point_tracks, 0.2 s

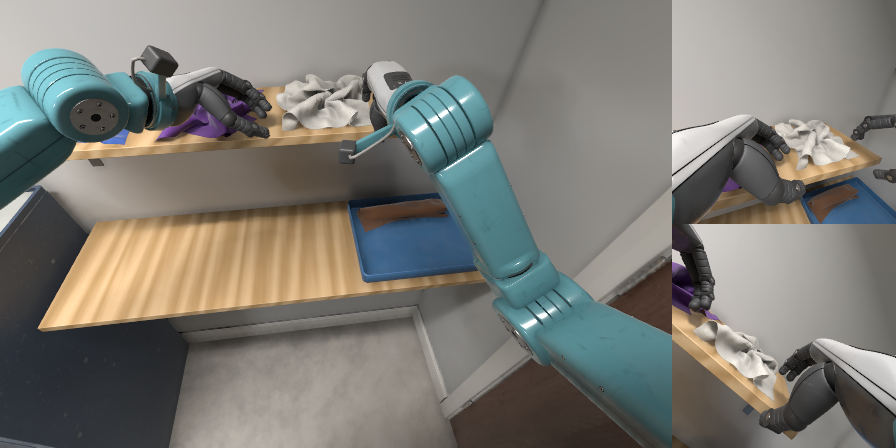R 59 -173 489, -7 10 99, -10 -99 10, 57, tips 15 11 125, 21 83 125, 4 83 125. L -116 -163 471, 75 29 59, 12 82 -56, 42, tips 15 -18 124, 21 -76 125, 4 -76 125. Base. Camera 612, 0 -67 -74
0: (391.2, 70.4, 0.370)
1: (374.6, 138.5, 0.485)
2: (369.3, 92.6, 0.493)
3: (0.015, 0.011, 0.125)
4: (0.021, 0.083, 0.125)
5: (0.004, 0.083, 0.125)
10: (178.6, 72.2, 0.400)
11: (260.0, 130.9, 0.453)
12: (260.6, 105.6, 0.489)
13: (0.015, -0.018, 0.124)
14: (0.021, -0.076, 0.125)
15: (0.004, -0.076, 0.125)
base: (0.000, 0.000, 0.000)

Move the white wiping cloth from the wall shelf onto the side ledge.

0: (389.6, 75.1, 0.379)
1: (374.1, 142.0, 0.493)
2: (368.7, 97.0, 0.502)
3: (0.015, 0.010, 0.125)
10: (187.3, 73.3, 0.407)
11: (266.3, 131.4, 0.459)
12: (266.5, 107.2, 0.495)
13: (0.015, -0.019, 0.124)
